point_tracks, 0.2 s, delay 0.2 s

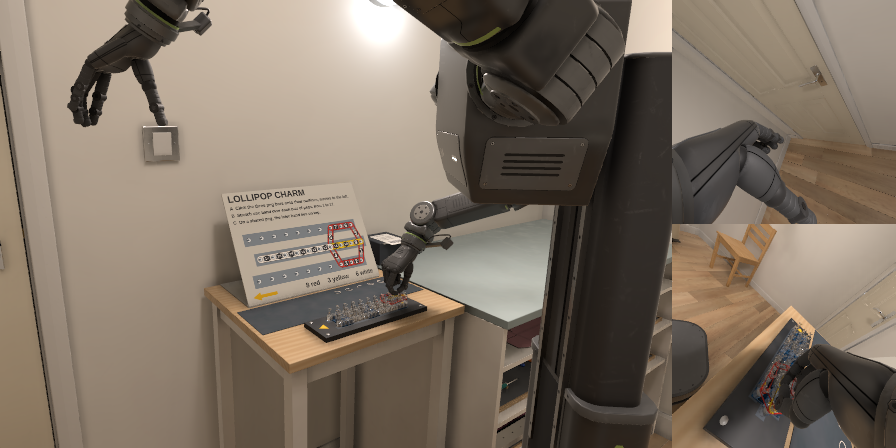R 153 171 1125, -1 97 23, -82 12 -56, 0, tips 14 39 90, 15 49 95, 6 37 56, -8 35 50, -18 34 45. L -284 -142 618, -1 97 23, 100 3 -7, 81, tips 13 10 103, 18 -89 104, 3 -89 105, -11 -90 102, -24 -88 86. Base. Camera 466, 1 -97 -23
0: (399.7, 245.7, 1.097)
1: (400.6, 291.9, 1.130)
2: (394.5, 293.6, 1.119)
3: (0.014, 0.039, 0.090)
4: (0.015, 0.049, 0.095)
5: (0.006, 0.037, 0.056)
6: (-0.008, 0.035, 0.050)
7: (-0.018, 0.034, 0.045)
10: (115.3, 21.8, 0.590)
11: (160.6, 117.7, 0.614)
12: (88.7, 117.1, 0.622)
13: (0.013, 0.010, 0.103)
14: (0.018, -0.089, 0.104)
15: (0.003, -0.089, 0.105)
16: (-0.011, -0.090, 0.102)
17: (-0.024, -0.088, 0.086)
base: (0.000, 0.000, 0.000)

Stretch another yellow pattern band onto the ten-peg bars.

0: (401.9, 246.1, 1.105)
1: (403.0, 292.0, 1.138)
2: (396.9, 293.7, 1.127)
3: (0.015, 0.042, 0.088)
4: (0.017, 0.036, 0.088)
5: (0.006, 0.038, 0.054)
6: (-0.008, 0.035, 0.048)
10: (117.0, 20.7, 0.590)
11: (162.0, 116.8, 0.614)
12: (90.0, 116.1, 0.621)
